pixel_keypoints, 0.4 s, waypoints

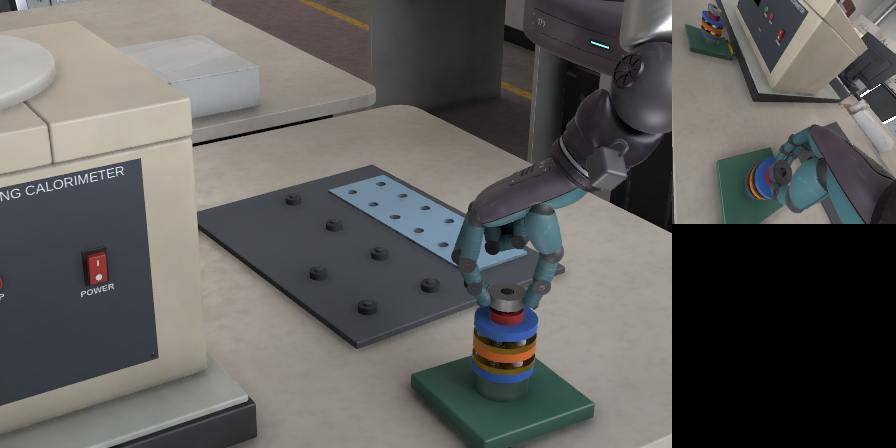R 159 64 1039, 0 91 42, -95 -13 29, 27, tips 13 23 124, 23 65 125, 6 66 126, -10 41 57, -21 41 52. Base. Camera 631, -1 -90 -43

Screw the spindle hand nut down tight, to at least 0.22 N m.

R676425501695611496641589508t500495500i500505500m499504499r501499500l500500500 B500500500
